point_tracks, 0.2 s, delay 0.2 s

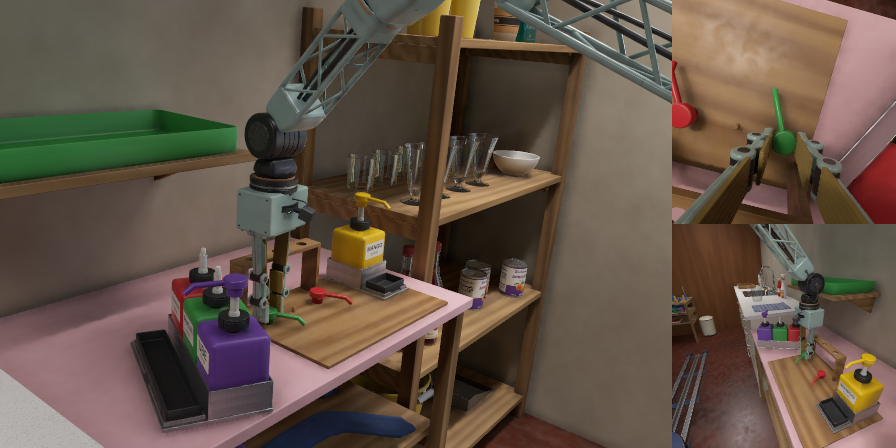R -133 161 1290, -7 96 29, -53 21 -82, 34. Base. Camera 580, 7 -95 -29
0: (269.9, 247.2, 1.256)
1: (275.7, 300.7, 1.313)
2: (258.9, 309.2, 1.268)
base: (0.000, 0.000, 0.000)

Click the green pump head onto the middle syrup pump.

0: (270.4, 236.8, 1.250)
1: (271.1, 293.5, 1.293)
2: (264.8, 296.6, 1.276)
